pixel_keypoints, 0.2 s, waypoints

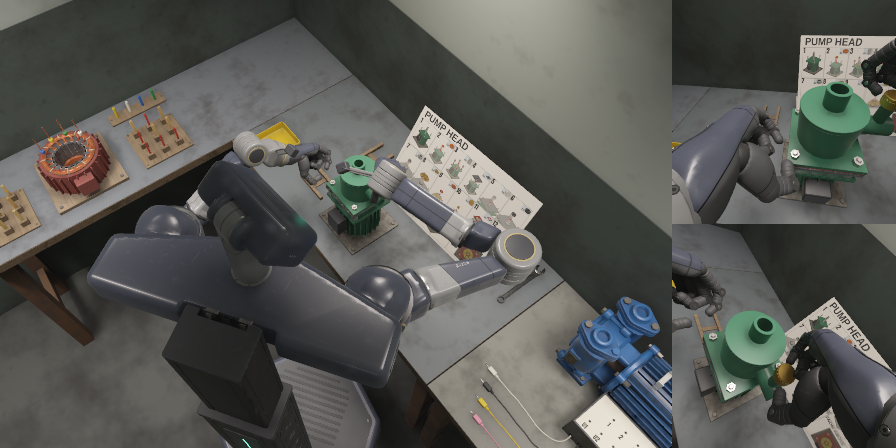R 104 -91 1464, -10 49 87, 26 -83 49, 21, tips 17 21 106, 17 72 108, 6 43 74, -10 40 66, -21 39 59. L -31 -130 1545, 52 66 54, -50 75 -43, 13, tips 17 -27 107, 17 -67 108, 7 -43 74, -10 -40 66, -21 -39 59. Base. Camera 1466, -3 -52 -86

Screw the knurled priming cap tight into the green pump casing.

R548403502539455500540436501t500500500i501500500m500500502r500500500l501500500 L463377500485431501490422499t500501500i500499500m500500500r500500500l501500500 B500500500
